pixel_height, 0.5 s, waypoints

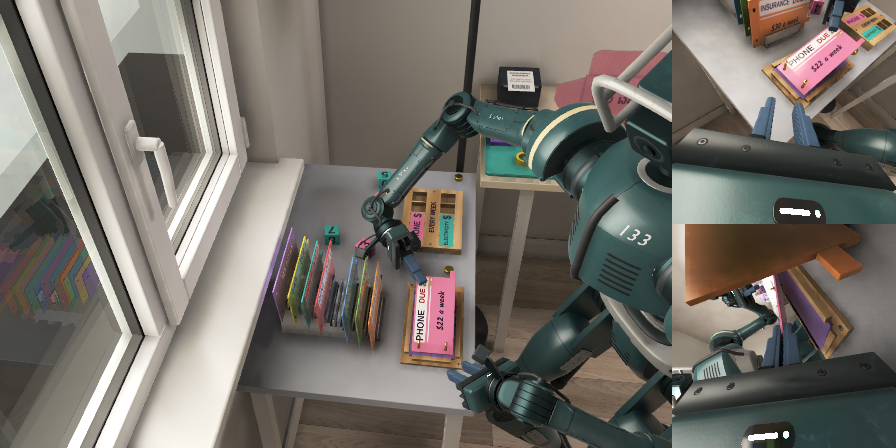R 135 1109 1012, 42 23 -88, 4 96 27, 2. L 186 1091 755, -43 57 70, 85 0 52, 25. Base. Camera 1161, -3 68 74, 100 5 0

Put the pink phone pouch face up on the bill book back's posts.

R420279053501500500514 B500500500
